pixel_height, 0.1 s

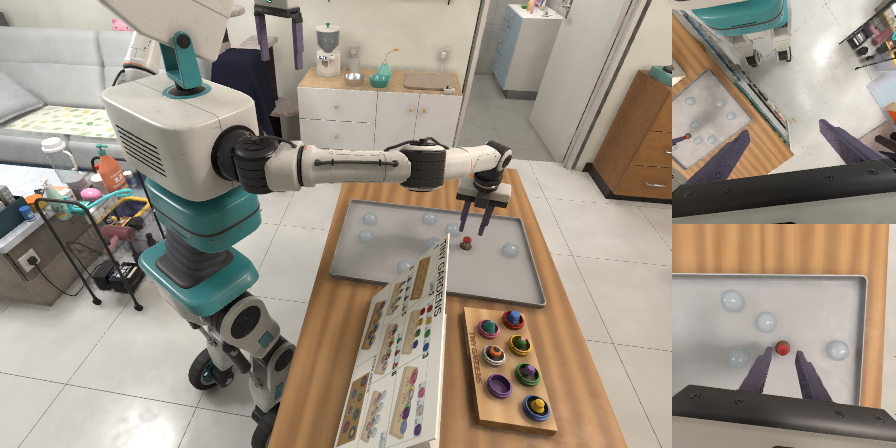R 394 701 840, 4 99 12, 94 0 -34, 43. L -159 313 1140, 0 100 0, -77 0 64, 128. Base. Camera 781, 0 63 78, 100 0 0

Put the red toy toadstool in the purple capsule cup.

R469230068501499499500 L281059468 B500500500
